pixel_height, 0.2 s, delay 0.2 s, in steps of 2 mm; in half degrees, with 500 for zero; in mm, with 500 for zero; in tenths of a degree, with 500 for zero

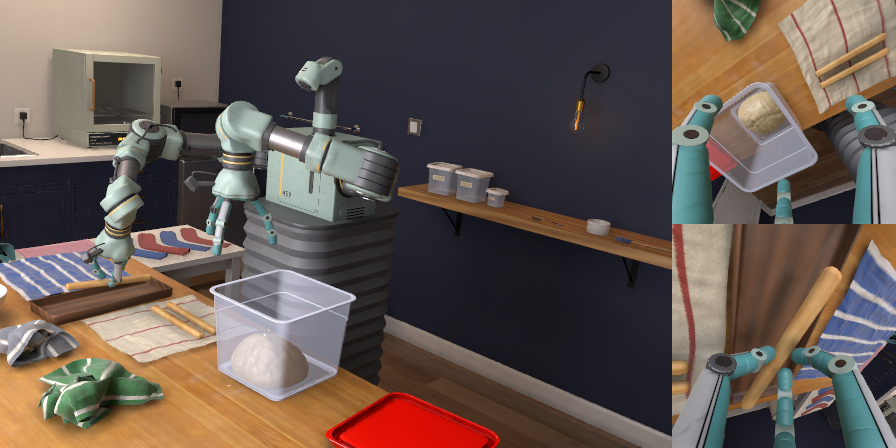R -515 605 1612, -23 90 37, -49 -44 75, 21, tips 0 -20 146, 14 10 146, -15 10 146. L -178 406 1358, 0 100 0, -71 0 70, 142, tips 0 82 147, 71 -41 147, -71 -41 147. Base. Camera 1579, 2 25 97, 100 -9 0

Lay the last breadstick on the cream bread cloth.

R123276491500536498485t500504499i498497499m502497499 L233238587500500500500 B500500500
